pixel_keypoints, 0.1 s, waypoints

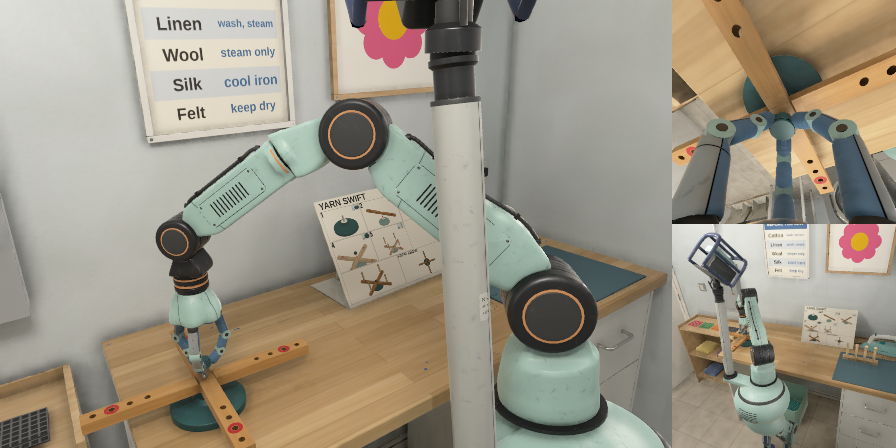R -251 257 909, 4 95 31, 91 9 -41, 21, tips 0 -20 146, 16 9 145, -16 9 146. Base. Camera 618, -4 -95 -31

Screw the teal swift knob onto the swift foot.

R360617502357698503378706501t500531481i469478473m532475471 B500500501
